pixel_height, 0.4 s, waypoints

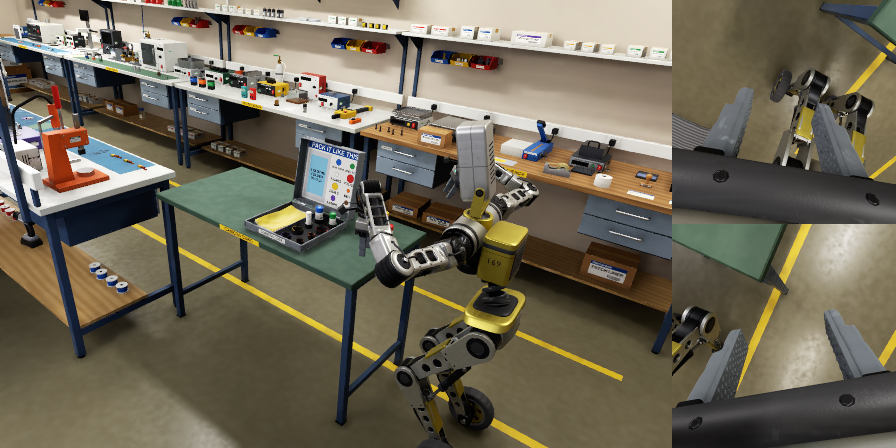R 562 830 2062, -38 93 1, 1 0 100, 66. L 135 768 1385, 0 100 0, 33 0 94, 51. Base. Camera 1019, 2 44 90, 100 -5 0

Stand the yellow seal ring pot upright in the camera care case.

R447192190 L364248251 B504500503
